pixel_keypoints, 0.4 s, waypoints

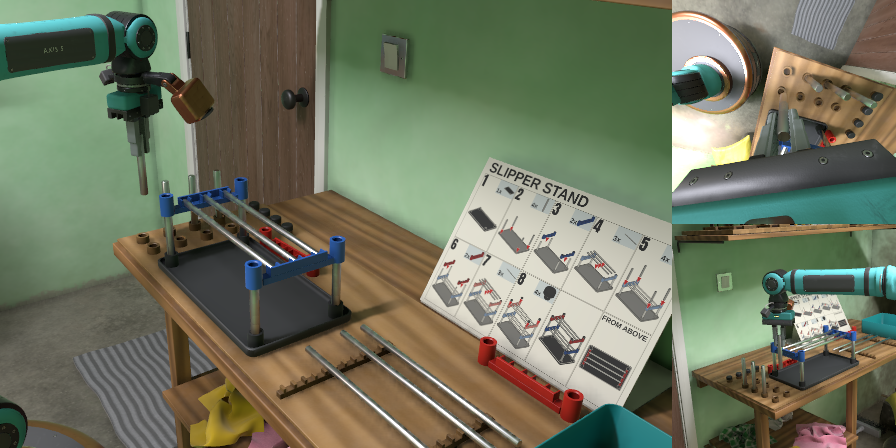R -397 -153 1370, -3 91 42, 41 -37 83, 15. Base. Camera 671, 2 -91 -41

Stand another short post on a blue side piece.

R315262427317359434324355425
